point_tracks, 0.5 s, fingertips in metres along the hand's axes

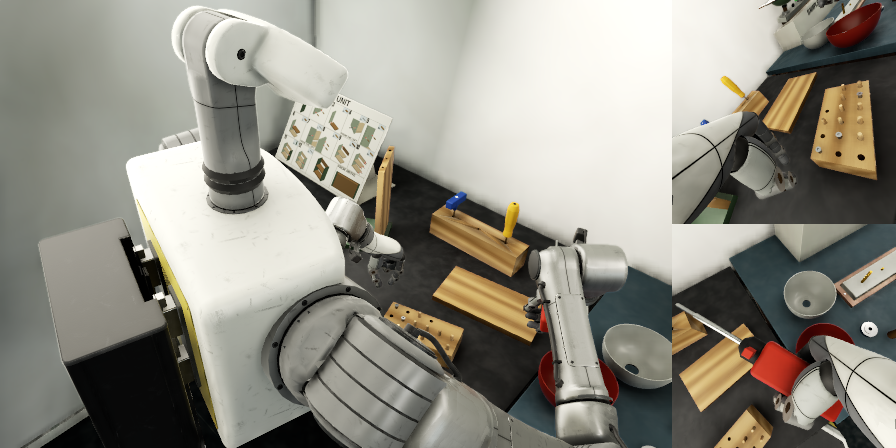R 398 178 1062, -57 27 78, 74 58 33, 0, tips 17 39 130, 22 57 131, 6 49 131, -11 55 129. L 121 140 1287, -1 79 61, -97 15 -20, 5, tips 16 -35 134, 17 -66 136, 7 -47 80, -11 -43 71. Base. Camera 1736, 0 -79 -61
0: (587.2, 301.5, 0.969)
1: (528.5, 308.0, 1.059)
2: (534.5, 313.2, 1.066)
3 thumb: (0.017, 0.039, 0.130)
4 index: (0.022, 0.057, 0.131)
5 middle: (0.006, 0.049, 0.131)
6 ring: (-0.011, 0.055, 0.129)
10: (387.8, 242.8, 1.213)
11: (379.5, 281.0, 1.285)
12: (389.3, 279.3, 1.290)
13 thumb: (0.016, -0.035, 0.134)
14 index: (0.017, -0.066, 0.136)
15 middle: (0.007, -0.047, 0.080)
16 ring: (-0.011, -0.043, 0.071)
base: (0.000, 0.000, 0.000)

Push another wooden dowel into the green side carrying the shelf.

0: (587.6, 301.5, 0.968)
1: (528.9, 308.1, 1.058)
2: (535.0, 313.3, 1.065)
3 thumb: (0.011, 0.060, 0.123)
4 index: (0.022, 0.045, 0.127)
5 middle: (0.006, 0.048, 0.130)
6 ring: (-0.011, 0.054, 0.129)
10: (420.3, 259.2, 1.157)
11: (409.6, 298.4, 1.228)
12: (419.8, 296.4, 1.233)
14 index: (0.016, -0.066, 0.136)
